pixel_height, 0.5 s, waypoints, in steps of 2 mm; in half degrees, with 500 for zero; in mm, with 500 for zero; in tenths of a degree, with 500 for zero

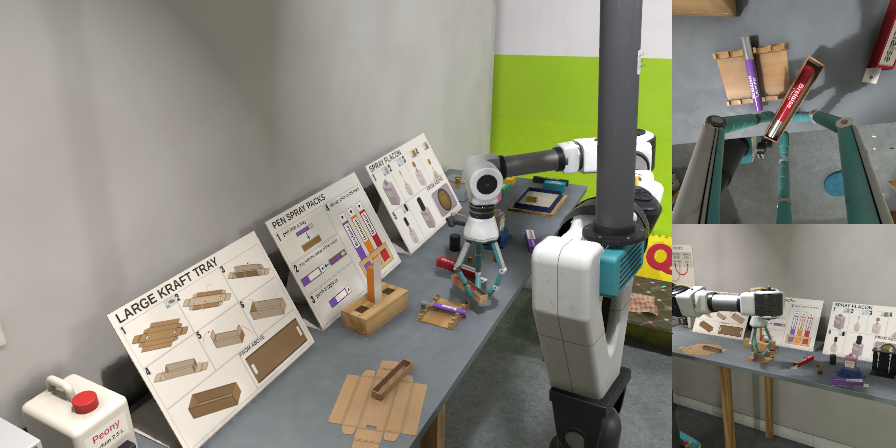R 315 759 1333, 0 100 -1, 93 0 36, 28, tips 0 -23 199, 16 10 199, -17 10 199. Base. Camera 1621, -2 39 92, 100 5 0

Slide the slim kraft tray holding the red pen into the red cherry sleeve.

R510276424499479499485t500505499i499496499m501497500 B500500500
